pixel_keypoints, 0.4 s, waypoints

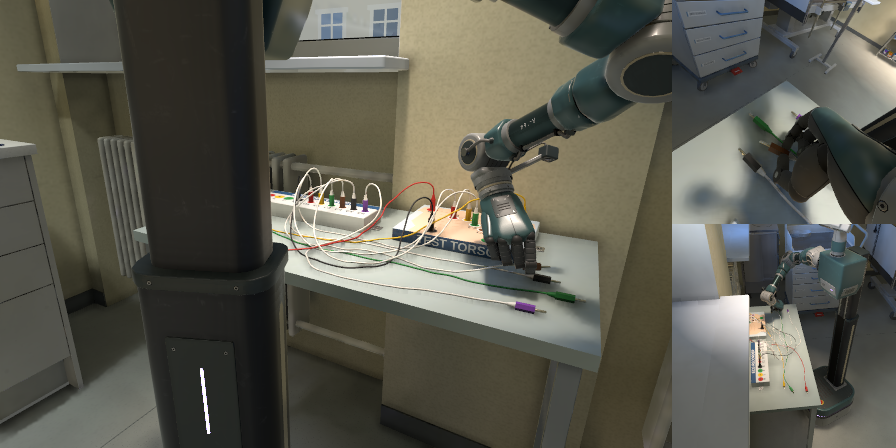R 328 80 728, 31 90 31, -16 37 -92, 1, tips 17 36 106, 18 57 108, 6 46 62, -10 43 55, -22 42 50. Base. Camera 338, 1 -95 -32

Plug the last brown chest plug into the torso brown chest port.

R695436513680528531677532542t501512494i503488493m500500501r500499500l500500500 B500500500
